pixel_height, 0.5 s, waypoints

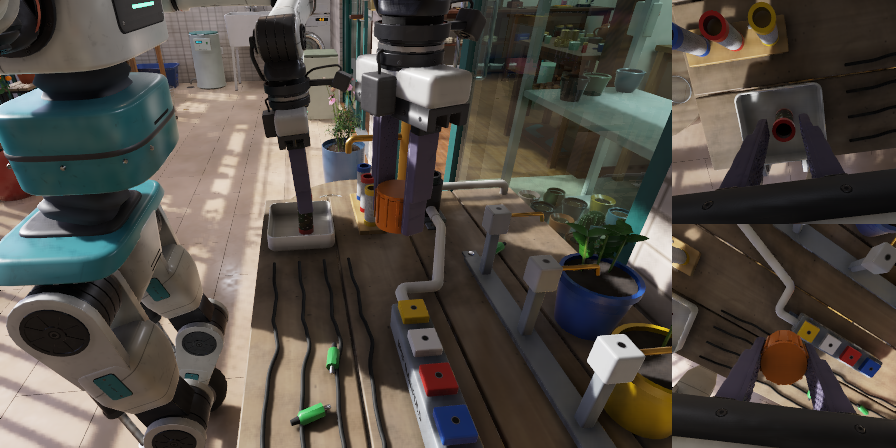R 70 236 418, 0 100 0, 46 0 -89, 49. L -58 331 634, 9 100 1, 10 0 -100, 39. Camera 401, -1 52 86, 100 1 0

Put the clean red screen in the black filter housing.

R397210164500500500489 L303183099500500500500
